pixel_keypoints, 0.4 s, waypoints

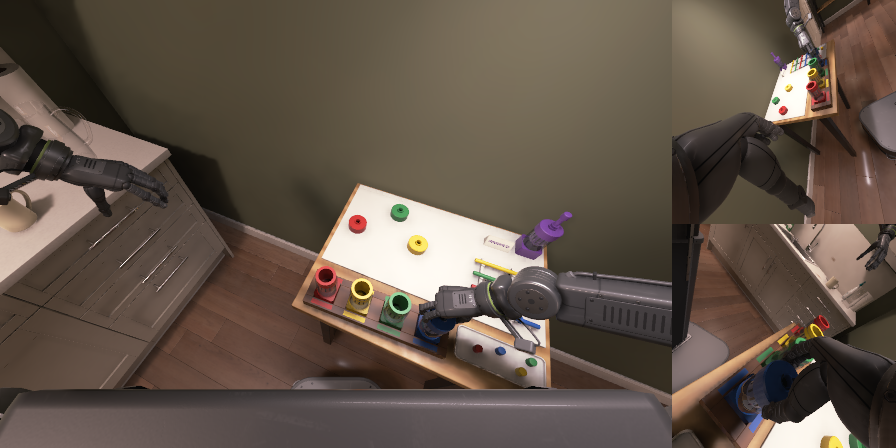R 233 209 571, 3 57 82, -99 -12 11, 51, tips 12 7 105, 20 71 105, 5 72 105, -9 36 47, -19 36 43. L -390 -32 501, -1 57 82, -97 21 -16, 81, tips 13 10 103, 18 -89 104, 3 -90 105, -11 -90 102, -24 -88 86. Base. Head 0 55. Camera 1560, 0 -57 -82

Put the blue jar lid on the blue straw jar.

R623613506614655489593626518t503539490i498479497m500479495r500500500l500500500 L253401503272481502328465502 B500500500
